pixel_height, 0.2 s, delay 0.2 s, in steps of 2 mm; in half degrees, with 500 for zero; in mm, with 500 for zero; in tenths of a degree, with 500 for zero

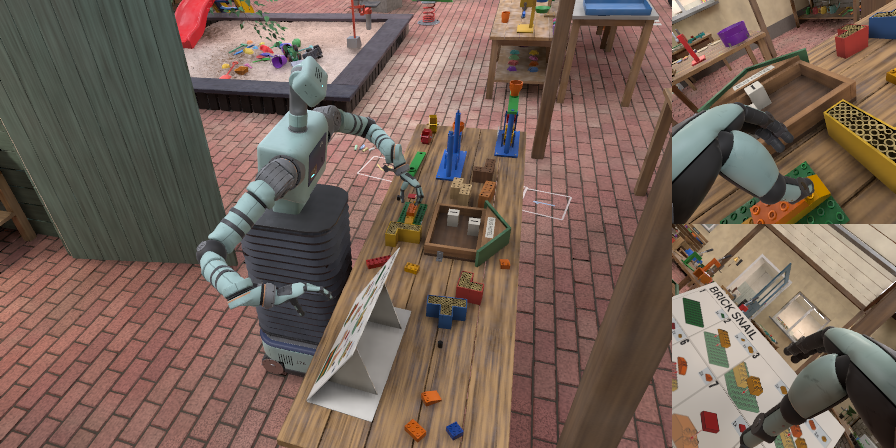R -126 943 923, 61 79 5, 79 -61 6, 81, tips 13 -10 103, 18 89 104, 3 90 105. L 214 1102 1613, -17 92 -36, -90 1 43, 41, tips 13 -12 104, 20 -66 105, 5 -66 105. Base. Camera 1946, -4 59 80, 100 7 0

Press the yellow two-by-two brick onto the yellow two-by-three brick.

R314303501t500500500i500500500m500500500 L403211431499520501501t500501500i500500500m500500500 B500500500
